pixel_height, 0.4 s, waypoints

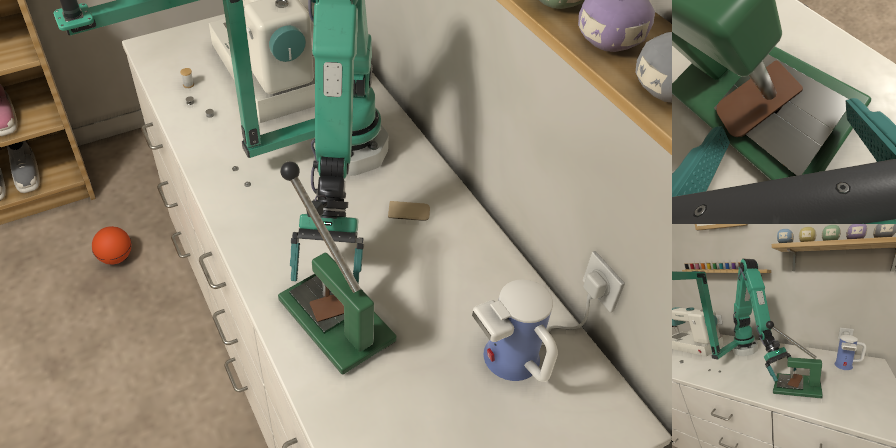R -52 1179 946, -9 70 -71, -99 0 13, 110. Camera 1232, -2 73 68, 100 3 0

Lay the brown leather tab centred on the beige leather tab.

R326279055497499500500
